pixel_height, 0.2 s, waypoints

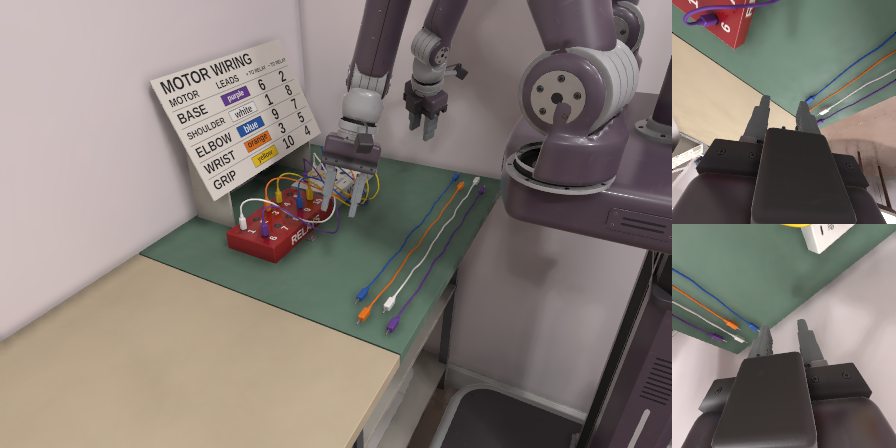R 190 422 1102, 2 93 37, -58 -29 76, 38. L -12 423 743, -25 94 -22, 96 23 -13, 39. Base. Camera 565, -2 53 85, 100 4 0

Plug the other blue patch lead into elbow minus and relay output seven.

R436131135512487474500 L349217133473515498500 B500500500
